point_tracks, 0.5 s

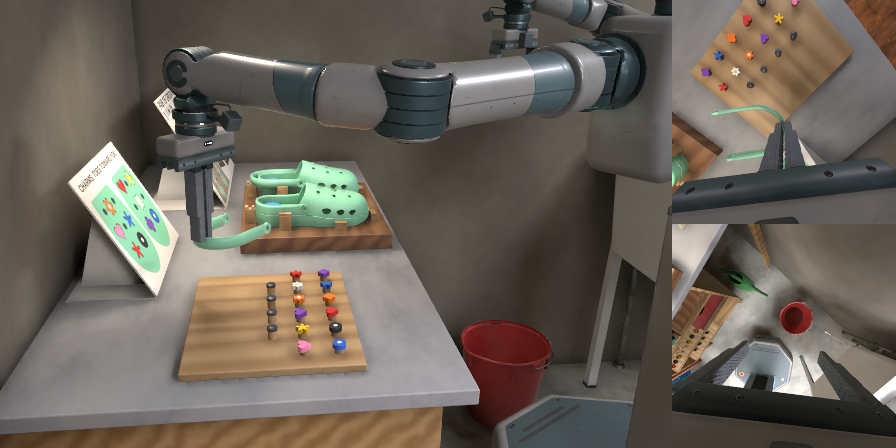R 460 -343 1697, 0 94 34, 80 -20 57, 128. L -221 14 1053, -2 95 32, -53 26 -81, 5. Base. Camera 501, 0 -94 -34
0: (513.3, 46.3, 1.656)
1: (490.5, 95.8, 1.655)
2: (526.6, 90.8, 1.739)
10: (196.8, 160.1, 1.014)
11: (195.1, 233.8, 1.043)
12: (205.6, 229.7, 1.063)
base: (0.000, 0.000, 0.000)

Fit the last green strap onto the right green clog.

0: (513.4, 46.4, 1.657)
1: (490.5, 95.9, 1.655)
2: (526.6, 90.9, 1.739)
10: (208.7, 131.6, 1.118)
11: (205.6, 198.3, 1.152)
12: (215.9, 196.7, 1.163)
